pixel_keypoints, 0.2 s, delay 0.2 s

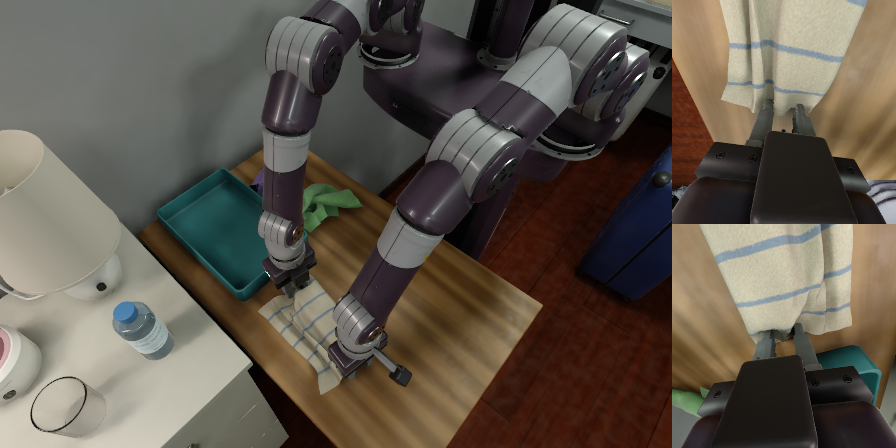R -89 134 871, 2 59 81, -79 50 -35, 29. L 39 267 768, 2 59 80, 80 -50 35, 30. Base. Camera 790, -2 -60 -80

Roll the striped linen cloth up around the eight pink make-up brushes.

R452548502466583501450599504 L521675503529697501511718505 B500500500
